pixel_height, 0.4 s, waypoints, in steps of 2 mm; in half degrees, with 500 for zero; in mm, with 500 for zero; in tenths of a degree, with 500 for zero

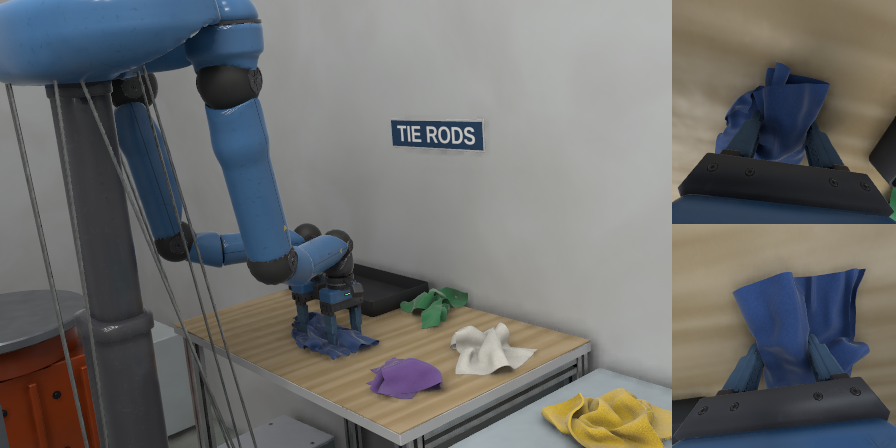R -42 667 1780, 0 100 0, -79 0 -61, 62. L -113 666 1873, 0 100 0, 79 0 61, 59. Base. Camera 1544, -2 22 98, 100 9 0

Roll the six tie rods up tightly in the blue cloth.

R343334439500500500495 L315323439500500500495
